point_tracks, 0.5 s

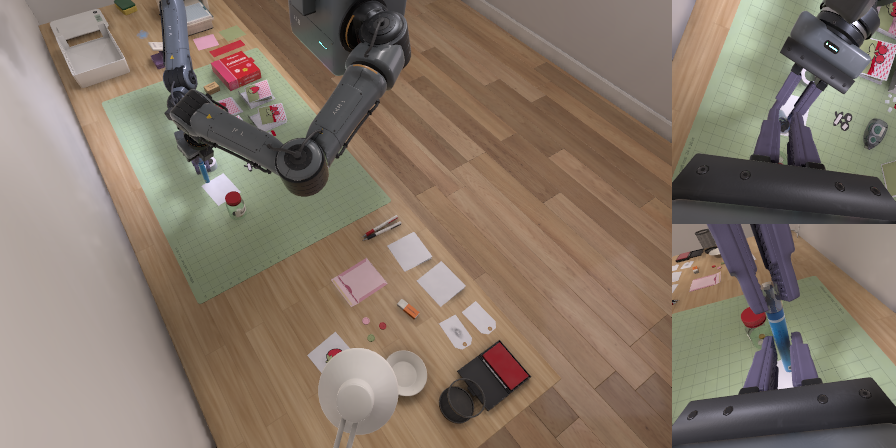R -399 -167 1230, 33 94 -10, -92 30 -24, 20. L -392 -192 1168, -31 22 93, 72 -58 38, 15. Base. Camera 1066, 1 -55 -84
0: (190.0, 130.6, 1.242)
1: (208.4, 165.5, 1.235)
2: (195.1, 169.1, 1.225)
10: (197.3, 138.4, 1.057)
11: (202.4, 152.5, 1.174)
12: (192.1, 158.7, 1.161)
base: (0.000, 0.000, 0.000)

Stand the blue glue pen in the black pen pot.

0: (188.8, 126.3, 1.244)
1: (210.1, 160.4, 1.239)
2: (190.6, 165.5, 1.225)
10: (198.1, 138.4, 1.043)
11: (201.0, 153.9, 1.158)
12: (195.0, 157.6, 1.151)
